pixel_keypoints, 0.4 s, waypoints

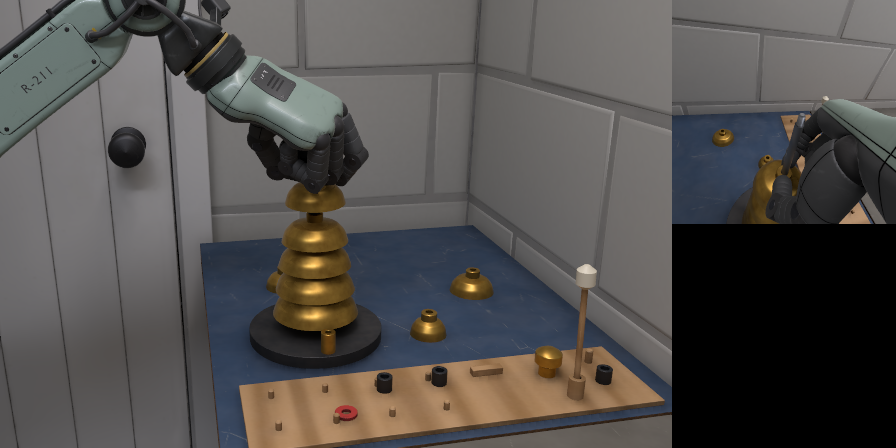R -23 -43 793, 13 73 67, 94 11 -31, 3, tips 23 40 129, 24 72 131, 8 54 76, -13 52 67. Base. Camera 400, 0 -95 -32

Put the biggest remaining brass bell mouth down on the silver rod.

R460326507470460506486462507t500510495i502489495m500500500r500500500 B500500501
